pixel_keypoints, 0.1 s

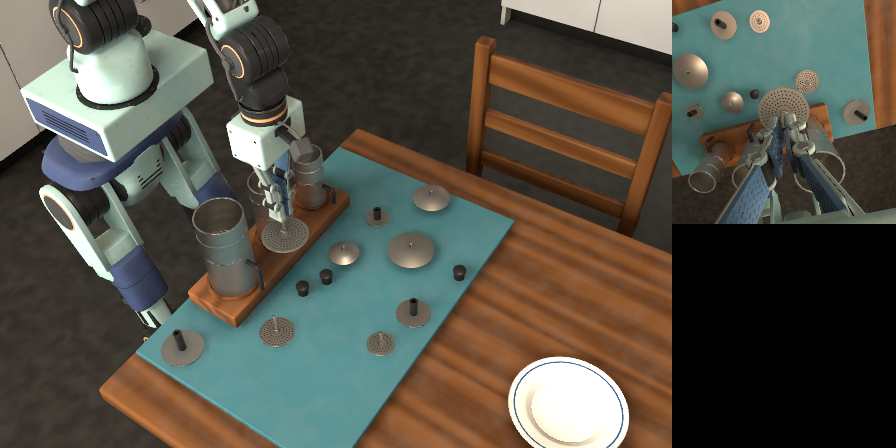R -84 -27 1153, 7 68 73, -57 62 -53, 4. Base. Camera 1090, -7 -67 -74

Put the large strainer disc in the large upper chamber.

R405353490421439491412451493
